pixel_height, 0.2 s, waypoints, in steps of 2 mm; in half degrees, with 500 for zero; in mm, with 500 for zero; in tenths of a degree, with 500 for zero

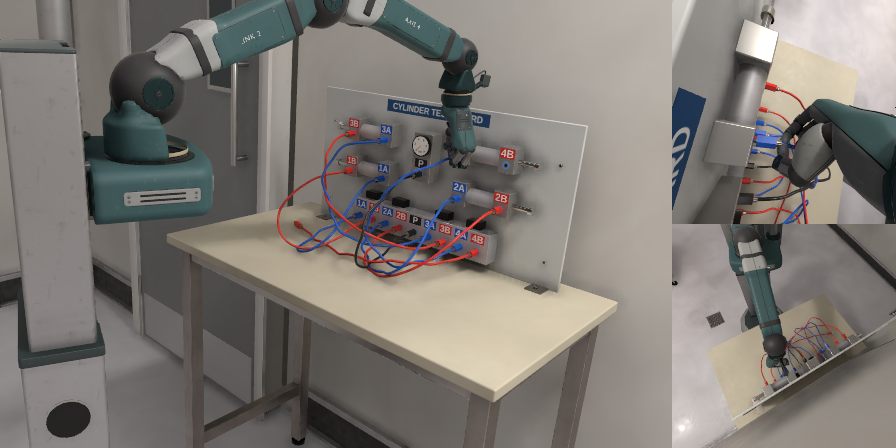R 275 289 1395, -15 79 60, 27 61 -74, 0, tips 17 37 106, 19 52 107, 7 46 62. Base. Camera 1396, 2 31 95, 100 -5 0

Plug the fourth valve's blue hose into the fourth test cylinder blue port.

R453160553500500499500t505523483i506476481m500500500 B500500500
